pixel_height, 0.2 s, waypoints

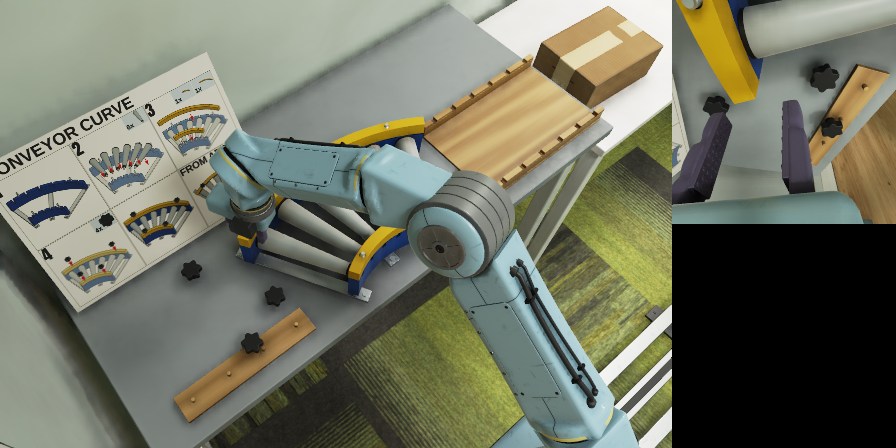R -130 868 501, -1 100 -2, 91 0 -41, 43. Base. Camera 993, 0 86 52, 100 0 0

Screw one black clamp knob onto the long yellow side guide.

R225238122501487500500 B500500500
